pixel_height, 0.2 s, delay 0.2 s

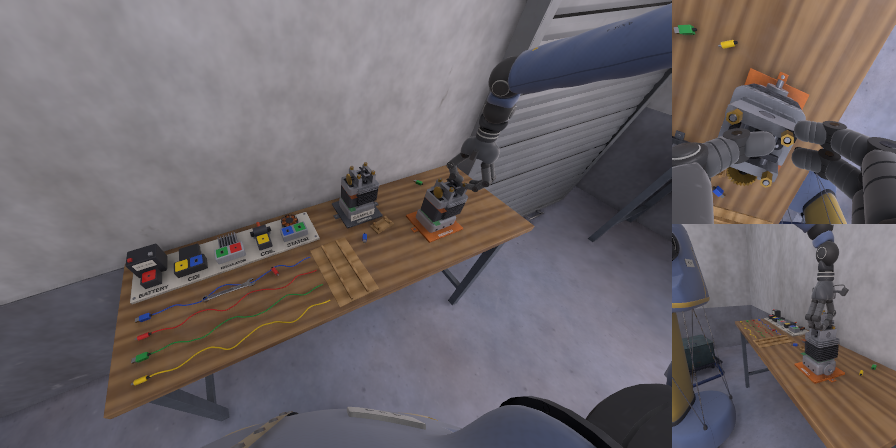R 454 567 705, 0 100 0, 70 -1 -71, 17, tips 0 -20 158, 15 19 160, -15 19 160. Base. Head -4 47. Camera 780, 0 74 67, 100 0 0

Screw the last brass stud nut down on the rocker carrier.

R463184210500434500499t500500500i500501500m500501500 B500500500 E501500
